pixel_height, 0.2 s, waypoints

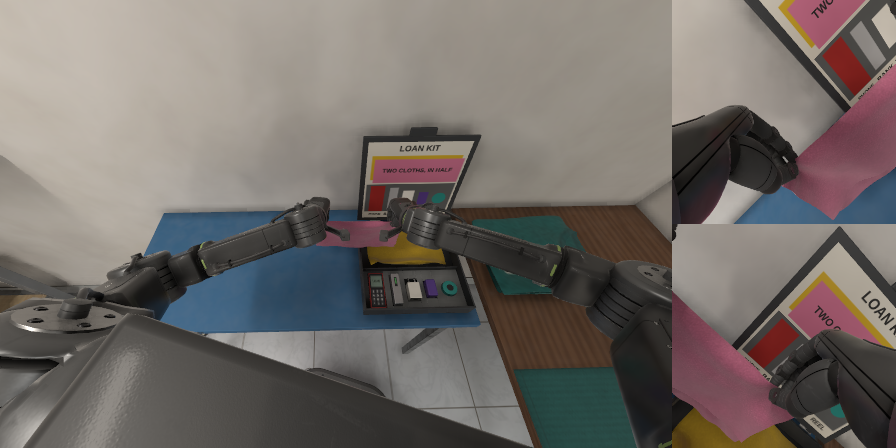R 153 551 402, -2 98 20, -9 -20 98, 0, tips 13 32 103, 18 44 105, 3 45 104, -10 40 102, -23 41 92. L -33 551 404, 2 98 19, -11 19 -98, 0, tips 13 -34 103, 18 -44 105, 3 -44 105, -11 -40 102, -23 -41 92. Base. Head 16 54. Camera 747, 0 82 58, 100 0 0

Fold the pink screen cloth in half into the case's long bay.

R415210195510498501500t500506498i500496498m500498499r500501500l500501500 L349210196511499499500t500495498i499505498m500500499r500499500l500500500 B500500500
